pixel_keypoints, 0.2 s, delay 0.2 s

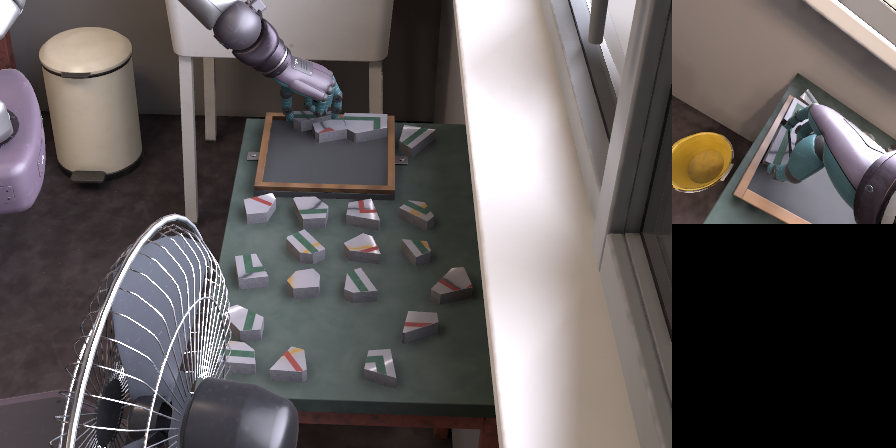R -40 -190 1932, 2 68 74, 100 -4 2, 41, tips 15 9 124, 15 85 125, 6 45 62, -10 43 56, -22 42 51. Base. Camera 1052, 1 -80 -60

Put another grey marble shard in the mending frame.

R474258502463339502489338502t501518498i501483498m500500500r500500500l500500500 B500500500
